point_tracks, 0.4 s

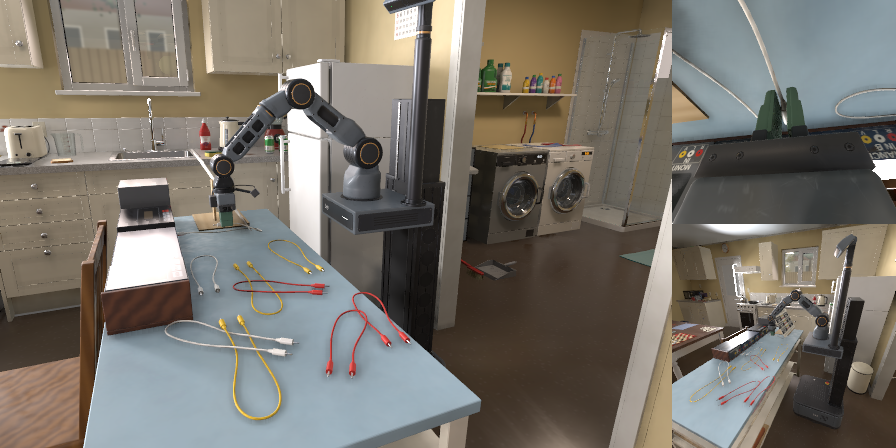R -365 -7 1411, 0 96 29, 40 27 -88, 11. Base. Camera 472, 1 -96 -28
0: (222.6, 185.5, 1.376)
1: (224.6, 219.7, 1.424)
2: (226.2, 222.1, 1.397)
base: (0.000, 0.000, 0.000)

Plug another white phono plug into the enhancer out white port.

0: (222.8, 185.5, 1.376)
1: (225.0, 220.0, 1.419)
2: (226.0, 221.6, 1.402)
base: (0.019, 0.000, 0.000)
